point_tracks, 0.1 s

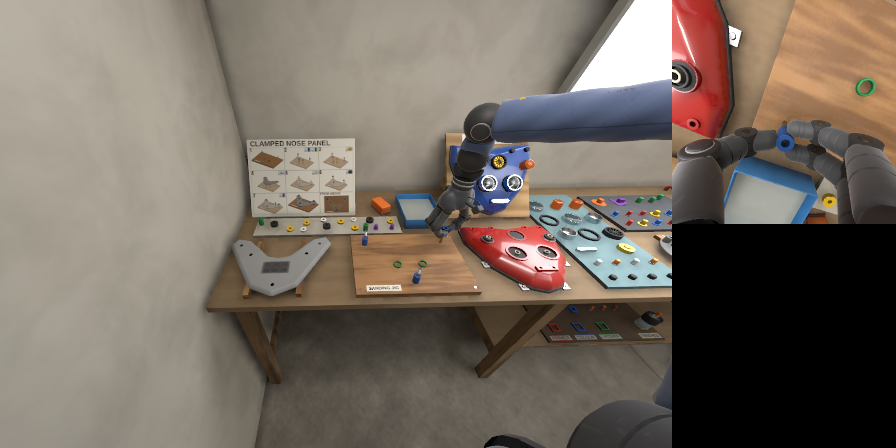R 364 26 804, 0 77 64, -94 21 -25, 8, tips 0 -18 159, 15 13 160, -15 12 160. Base. Camera 600, 0 -77 -64
0: (454.5, 201.2, 0.728)
1: (446.6, 230.0, 0.807)
2: (439.8, 231.7, 0.800)
3: (0.000, -0.018, 0.159)
4: (0.015, 0.013, 0.160)
5: (-0.015, 0.012, 0.160)
base: (0.000, 0.000, 0.000)

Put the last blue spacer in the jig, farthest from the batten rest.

0: (452.5, 207.0, 0.742)
1: (443.9, 234.9, 0.820)
2: (439.1, 236.2, 0.815)
3: (0.000, -0.015, 0.158)
4: (0.015, 0.009, 0.158)
5: (-0.015, 0.010, 0.159)
